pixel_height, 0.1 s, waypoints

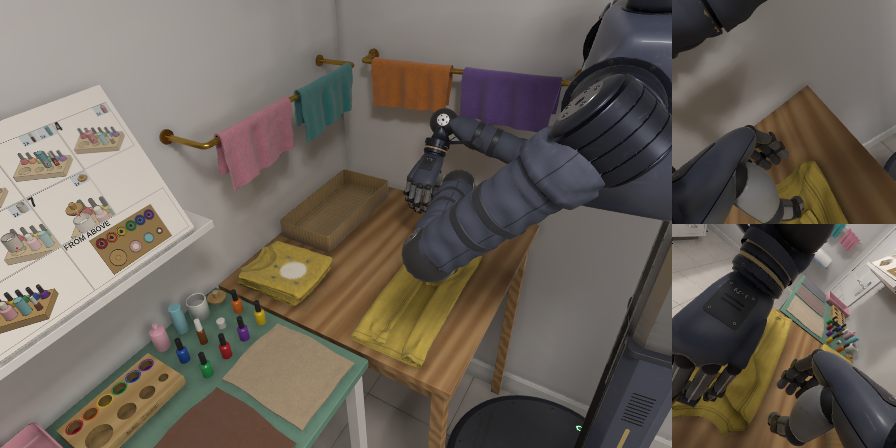R 193 706 1055, 1 100 0, -59 1 -81, 31, tips 15 24 124, 21 70 125, 4 70 125, -13 70 121, -28 72 109. L 295 751 979, -2 100 -1, -53 -2 -85, 51, tips 15 -14 124, 21 -80 125, 4 -80 125, -13 -80 122, -27 -82 109. Base. Camera 858, -5 58 82, 100 8 0

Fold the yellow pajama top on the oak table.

R427205152500501499499t500500500i500500500m500500500l500500500 L476228113502504498499t500500500i499500500m500500500r500500500l500499500 B500500500
